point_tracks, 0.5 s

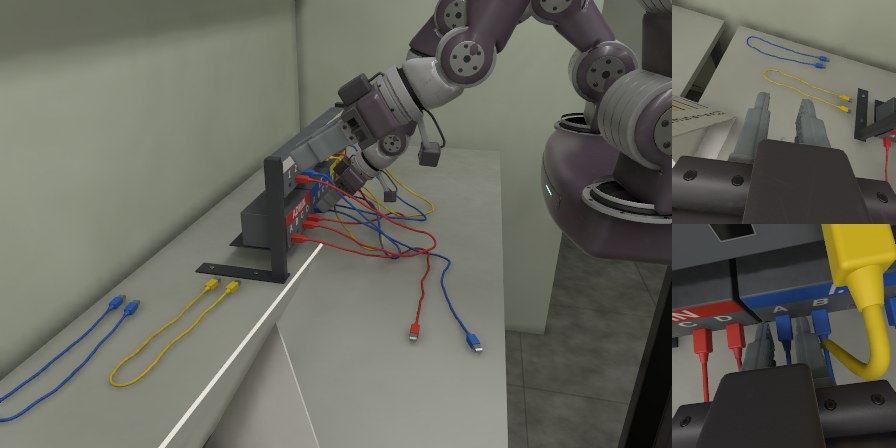R -24 -48 1239, -66 59 46, 25 -40 88, 24. L -38 -90 687, -83 46 31, 12 -40 91, 28. Base. Camera 563, -1 -91 -41
0: (360.2, 169.0, 1.184)
1: (321.9, 205.8, 1.220)
2: (327.0, 198.8, 1.258)
10: (386.3, 103.2, 0.650)
11: (308.3, 147.6, 0.709)
12: (302.0, 158.3, 0.665)
base: (0.000, 0.000, 0.000)

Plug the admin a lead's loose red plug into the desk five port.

0: (376.6, 139.3, 1.146)
1: (339.7, 181.4, 1.182)
2: (344.7, 174.5, 1.223)
10: (386.4, 103.3, 0.650)
11: (308.3, 147.7, 0.709)
12: (302.0, 158.5, 0.665)
